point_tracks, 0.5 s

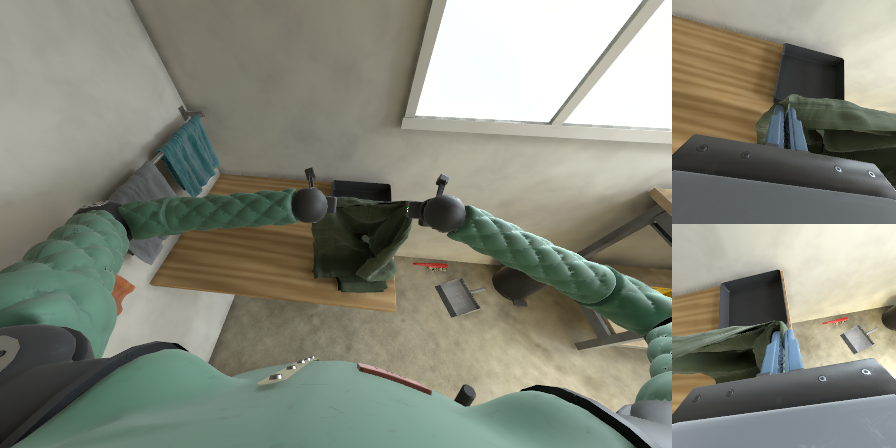R 262 -51 727, 6 -13 99, 100 6 -5, 4. L -47 -72 749, 8 -13 99, 99 9 -7, 4. Base. Head 6 52. Camera 1685, 0 -61 -79
0: (429.2, 209.9, 0.608)
1: (412.1, 207.0, 0.727)
2: (419.8, 207.4, 0.726)
10: (314.9, 202.9, 0.631)
11: (324.6, 201.7, 0.748)
12: (317.5, 201.1, 0.750)
base: (0.000, 0.000, 0.000)
head: (0.098, 0.902)

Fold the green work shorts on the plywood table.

0: (437.4, 180.2, 0.566)
1: (419.5, 179.7, 0.684)
2: (426.2, 180.1, 0.683)
10: (307.4, 173.0, 0.590)
11: (319.0, 174.3, 0.707)
12: (311.0, 173.8, 0.708)
